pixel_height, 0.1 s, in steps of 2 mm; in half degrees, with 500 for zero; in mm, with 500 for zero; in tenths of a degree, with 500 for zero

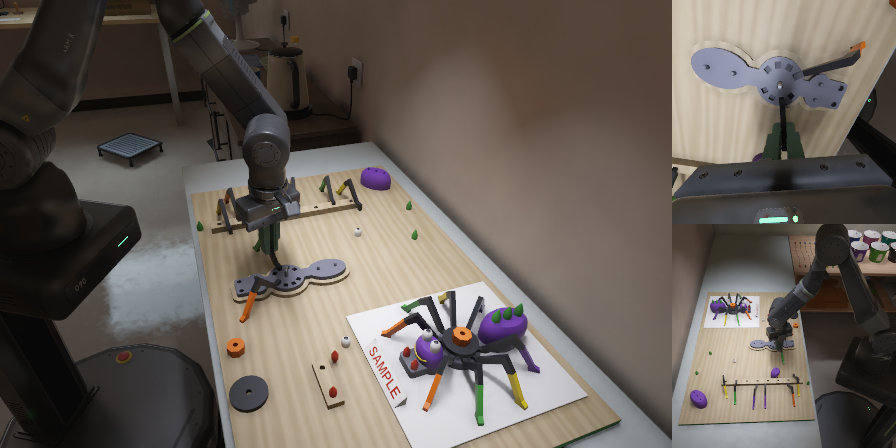R -117 533 681, -5 100 6, -79 0 -61, 7. Base. Camera 1399, 1 57 82, 100 -2 0

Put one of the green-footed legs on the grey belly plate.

R269246431500500500493 B500500500
